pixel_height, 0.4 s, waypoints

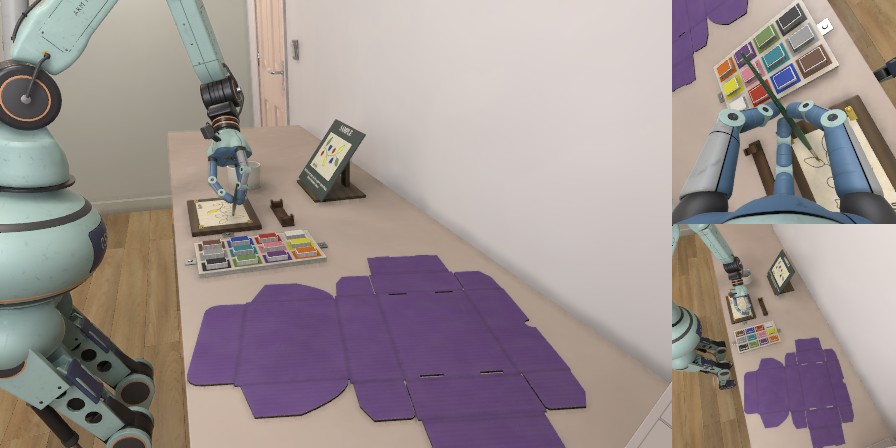R -212 333 1055, 19 76 -62, -66 57 50, 10, tips 0 -13 146, 10 6 145, -12 7 147. Base. Camera 418, 0 35 94, 100 0 0

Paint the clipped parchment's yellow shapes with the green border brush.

R236196084500500500490t500501499i496498498m502501499 B500500500
